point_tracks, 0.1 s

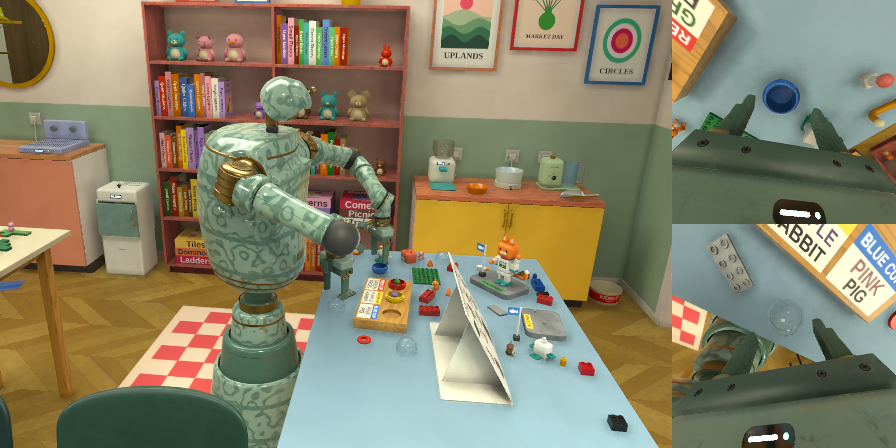R -2 210 1677, -2 95 33, 61 27 -75, 76. L 159 116 1950, -2 94 33, -38 -31 87, 77. Base. Camera 1590, 2 -94 -33
0: (335.2, 254.4, 1.638)
1: (325.3, 284.3, 1.713)
2: (344.0, 295.5, 1.641)
10: (380.0, 223.7, 1.910)
11: (372.6, 249.9, 1.992)
12: (384.6, 259.6, 1.908)
base: (0.000, 0.000, 0.000)

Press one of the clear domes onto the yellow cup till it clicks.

0: (335.5, 260.4, 1.642)
1: (325.6, 290.0, 1.717)
2: (344.3, 301.4, 1.645)
10: (380.0, 223.7, 1.910)
11: (372.6, 250.0, 1.992)
12: (384.6, 259.7, 1.908)
